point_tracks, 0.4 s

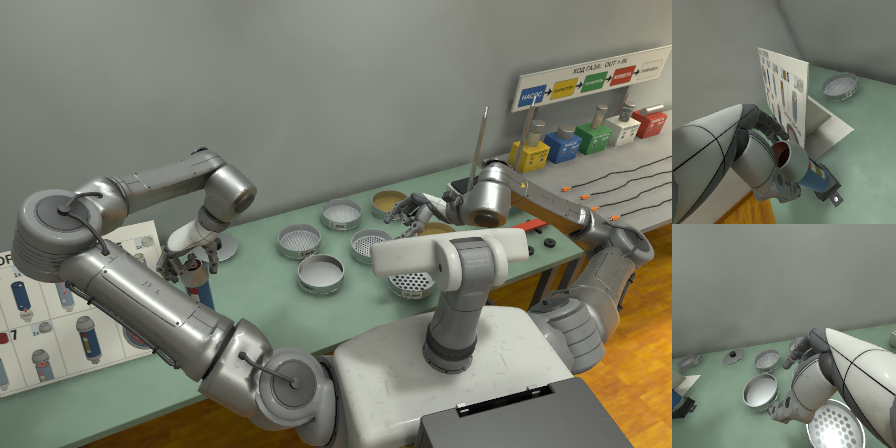R 134 11 1138, -73 60 32, -19 -63 76, 36, tips 13 15 134, 16 87 135, 7 47 80, -11 43 71. L -311 102 1062, -1 77 64, 96 -16 21, 66, tips 12 -9 134, 26 -92 136, 6 -91 136, -11 -45 63. Base. Camera 1711, 1 -77 -63
0: (433.4, 195.8, 1.100)
1: (395.9, 235.5, 1.117)
2: (389.3, 220.3, 1.159)
3: (0.013, 0.015, 0.134)
4: (0.016, 0.087, 0.135)
5: (0.007, 0.047, 0.080)
6: (-0.011, 0.043, 0.071)
10: (181.6, 227.6, 0.985)
11: (212.1, 266.1, 1.071)
12: (171.8, 273.3, 1.053)
13: (0.012, -0.009, 0.134)
14: (0.026, -0.092, 0.136)
15: (0.006, -0.091, 0.136)
16: (-0.011, -0.045, 0.063)
base: (0.000, 0.000, 0.000)

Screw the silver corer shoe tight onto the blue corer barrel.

0: (433.5, 195.8, 1.099)
1: (396.0, 235.5, 1.116)
2: (389.4, 220.3, 1.158)
10: (181.8, 227.6, 0.986)
11: (204.9, 257.9, 1.092)
12: (178.6, 282.5, 1.032)
13: (0.012, -0.010, 0.134)
15: (0.006, -0.092, 0.136)
16: (-0.011, -0.044, 0.071)
